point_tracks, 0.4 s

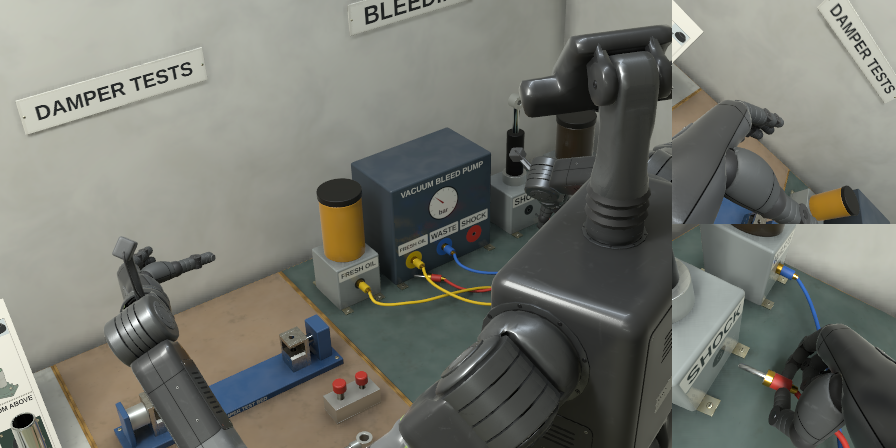R 462 9 1911, -13 69 71, 86 -28 43, 2, tips 17 35 106, 18 58 109, 7 45 62, -10 43 56, -22 42 51. L -236 49 1314, 50 -36 79, 85 1 -53, 96, tips 15 12 123, 21 -106 124, 4 -106 125, -13 -107 122, -28 -104 102. Base. Camera 1124, -8 -83 -54
0: (567.8, 186.6, 1.826)
1: (546.6, 228.6, 1.906)
2: (554.3, 225.7, 1.915)
3: (0.017, 0.035, 0.106)
4: (0.018, 0.058, 0.109)
5: (0.007, 0.045, 0.062)
6: (-0.010, 0.043, 0.056)
7: (-0.022, 0.042, 0.051)
10: (118.8, 290.0, 1.219)
11: (205.3, 257.4, 1.283)
12: (146.0, 254.9, 1.345)
13: (0.015, 0.012, 0.123)
14: (0.021, -0.106, 0.124)
15: (0.004, -0.106, 0.125)
16: (-0.013, -0.107, 0.122)
17: (-0.028, -0.104, 0.102)
base: (0.000, 0.000, 0.000)

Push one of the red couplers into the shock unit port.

0: (567.9, 186.6, 1.825)
1: (547.0, 228.5, 1.906)
2: (554.0, 225.8, 1.915)
3: (0.021, 0.057, 0.092)
4: (0.023, 0.036, 0.092)
5: (0.007, 0.044, 0.063)
6: (-0.010, 0.044, 0.055)
7: (-0.021, 0.042, 0.051)
10: (118.8, 290.0, 1.219)
11: (205.3, 257.4, 1.284)
12: (146.0, 254.9, 1.345)
